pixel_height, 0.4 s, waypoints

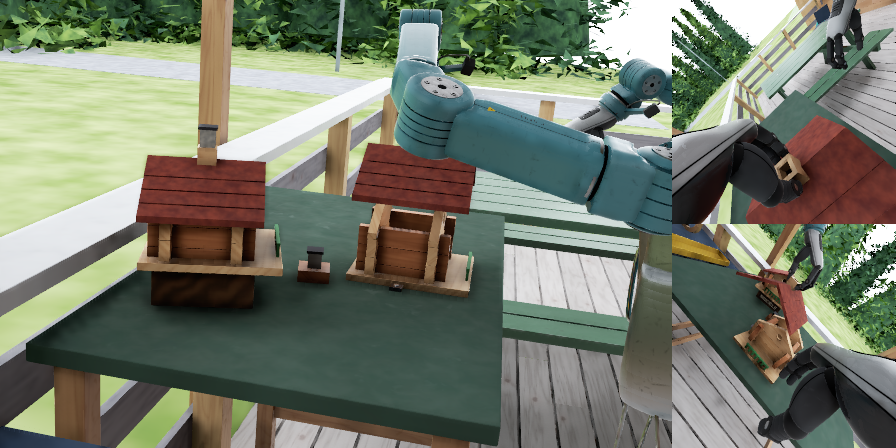R 497 275 1511, 0 100 1, -100 0 6, 61, tips 15 9 125, 21 85 126, 4 84 125. L 176 215 1394, 0 100 -1, -21 -1 -98, 27, tips 15 -26 124, 21 -68 125, 4 -68 125. Base. Camera 497, 2 27 96, 100 -8 0

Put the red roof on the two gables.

R572173223500500500501t500500500i500500500m500500500 L418148254501500501486t502479494i499513496m500507498 B500500500
